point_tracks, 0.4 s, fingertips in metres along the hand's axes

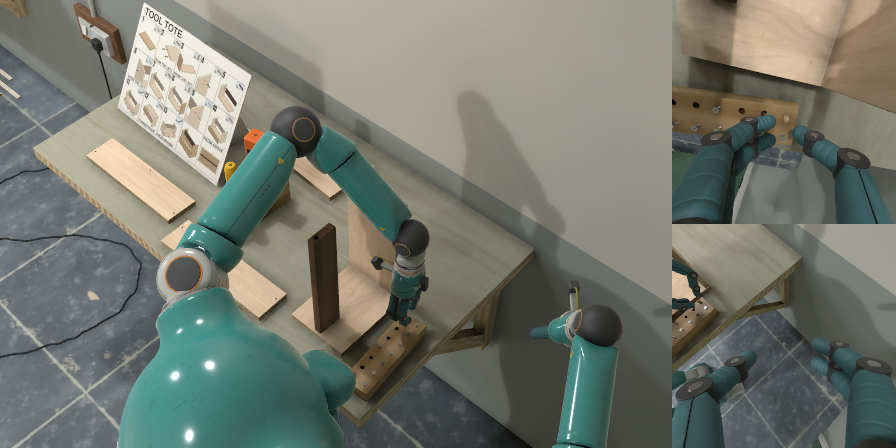R 410 199 1652, -3 15 99, 100 -9 4, 60, tips 0 -39 146, 12 38 147, -12 38 147. L 149 180 1868, 4 66 75, 56 -64 53, 17, tips 0 18 145, 12 -17 147, -12 -17 146. Base. Camera 1605, -3 -65 -76
0: (575.9, 328.2, 1.534)
1: (535.4, 332.6, 1.651)
2: (577.9, 328.7, 1.654)
3 thumb: (0.000, -0.039, 0.146)
4 index: (0.012, 0.038, 0.147)
5 middle: (-0.012, 0.038, 0.147)
10: (407.9, 274.1, 1.778)
11: (411.0, 303.1, 1.878)
12: (401.8, 315.5, 1.858)
13 thumb: (0.000, 0.018, 0.145)
14 index: (0.012, -0.017, 0.147)
15 middle: (-0.012, -0.017, 0.146)
base: (0.000, 0.000, 0.000)

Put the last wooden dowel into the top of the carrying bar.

0: (575.9, 328.2, 1.534)
1: (535.4, 332.7, 1.651)
2: (578.0, 328.7, 1.654)
10: (408.1, 275.5, 1.783)
11: (411.2, 304.3, 1.883)
12: (401.9, 316.7, 1.863)
13 thumb: (0.000, 0.019, 0.146)
15 middle: (-0.012, -0.016, 0.146)
